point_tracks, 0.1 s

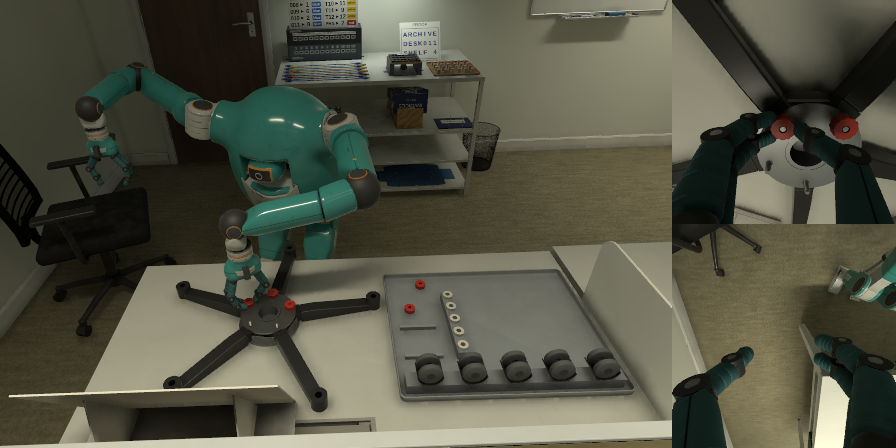R -707 -139 1445, 3 83 56, 100 -5 2, 67, tips 0 -43 145, 12 41 147, -12 42 147. L -223 196 1165, 3 83 55, 90 -26 36, 17, tips 0 18 144, 12 -16 146, -12 -15 146. Base. Camera 872, -3 -82 -56
0: (100.5, 144.3, 1.378)
1: (98.6, 179.9, 1.444)
2: (126.3, 178.7, 1.446)
3: (0.000, -0.043, 0.145)
4: (0.012, 0.041, 0.147)
5: (-0.012, 0.042, 0.147)
10: (241.2, 262.9, 1.099)
11: (254.7, 297.4, 1.172)
12: (240.7, 302.1, 1.159)
13: (0.000, 0.018, 0.144)
14: (0.012, -0.016, 0.146)
15: (-0.012, -0.015, 0.146)
base: (0.000, 0.000, 0.000)

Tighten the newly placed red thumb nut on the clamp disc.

0: (100.5, 144.4, 1.378)
1: (98.6, 180.0, 1.444)
2: (126.3, 178.8, 1.446)
4: (0.012, 0.042, 0.147)
10: (241.1, 264.1, 1.101)
11: (252.2, 299.3, 1.172)
12: (243.6, 301.6, 1.165)
13: (0.000, -0.006, 0.132)
14: (0.012, 0.003, 0.137)
15: (-0.012, 0.004, 0.137)
base: (0.000, 0.000, 0.001)
